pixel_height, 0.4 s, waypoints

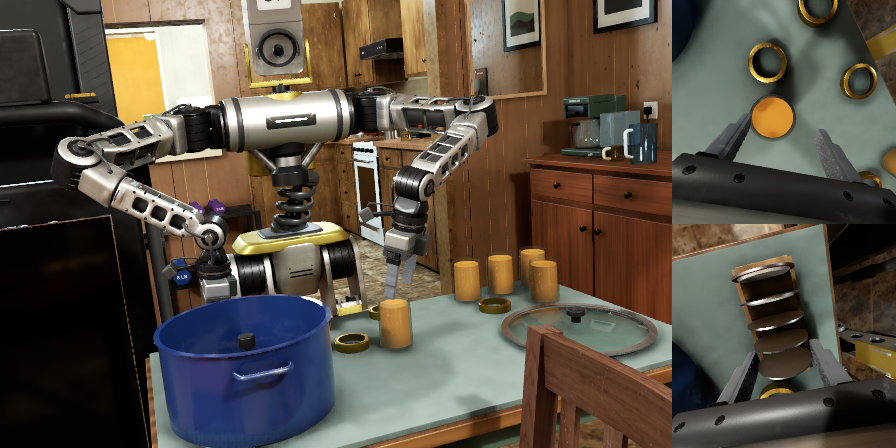R -289 429 1220, -10 99 6, -31 -9 95, 64. L 93 357 1192, -20 97 14, 46 -3 89, 80. Base. Camera 492, -2 18 98, 100 9 0

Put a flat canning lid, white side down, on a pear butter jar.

R223313099492488494496 L435264154507424483510
